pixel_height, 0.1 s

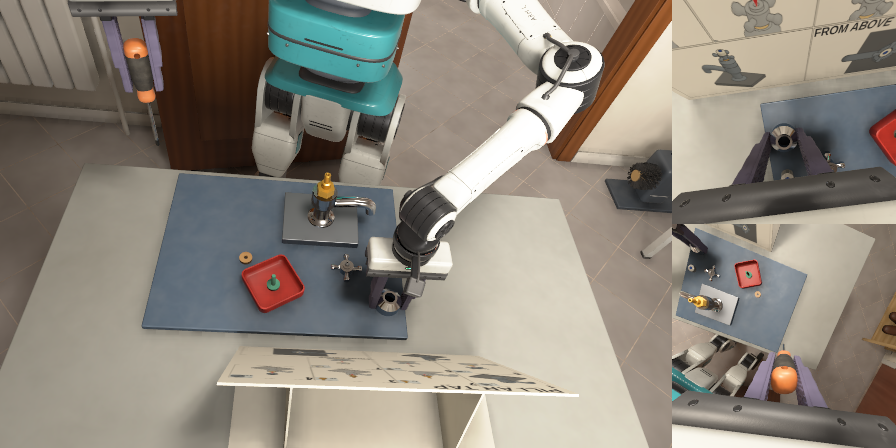R -233 501 621, 0 100 0, -97 0 -23, 32. L 194 782 423, 0 100 0, -100 0 -1, 46. Base. Camera 811, 10 79 60, 99 -12 0

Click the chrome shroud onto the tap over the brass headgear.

R142080310500500500468 L388299032500500500490
